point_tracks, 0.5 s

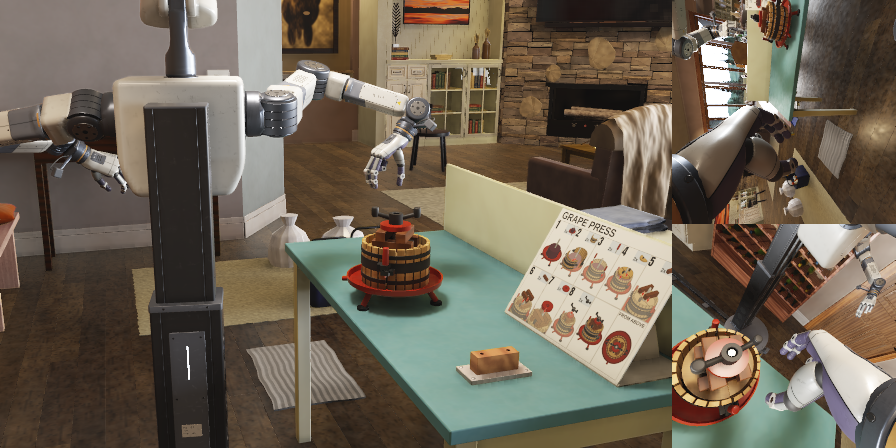R 144 -118 2016, 0 97 26, -91 11 -41, 66, tips 16 7 125, 23 87 125, 6 87 125, -9 40 66, -21 39 59. L -664 -109 2135, 10 59 80, -99 -2 13, 32, tips 15 -23 125, 23 -70 125, 7 -71 126, -10 -40 66, -22 -39 60. Base. Camera 714, 0 -97 -25
0: (386.6, 139.4, 1.986)
1: (398.7, 180.3, 2.034)
2: (372.3, 182.7, 1.999)
3: (0.016, 0.007, 0.125)
4: (0.023, 0.087, 0.125)
5: (0.006, 0.087, 0.125)
6: (-0.009, 0.040, 0.066)
7: (-0.021, 0.039, 0.059)
10: (100.4, 160.5, 2.039)
11: (106.6, 186.9, 2.139)
12: (123.0, 187.1, 2.132)
13: (0.015, -0.023, 0.125)
14: (0.023, -0.070, 0.125)
15: (0.007, -0.071, 0.126)
16: (-0.010, -0.040, 0.066)
17: (-0.022, -0.039, 0.060)
base: (0.000, 0.000, 0.000)

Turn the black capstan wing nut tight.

0: (377.7, 142.3, 2.059)
1: (389.5, 181.6, 2.108)
2: (363.9, 183.9, 2.073)
3: (0.016, 0.006, 0.125)
5: (0.006, 0.087, 0.126)
6: (-0.010, 0.040, 0.066)
10: (100.5, 160.4, 2.039)
11: (106.7, 186.8, 2.139)
12: (123.1, 187.0, 2.132)
13: (0.014, -0.023, 0.125)
14: (0.024, -0.070, 0.125)
15: (0.007, -0.070, 0.126)
17: (-0.021, -0.039, 0.060)
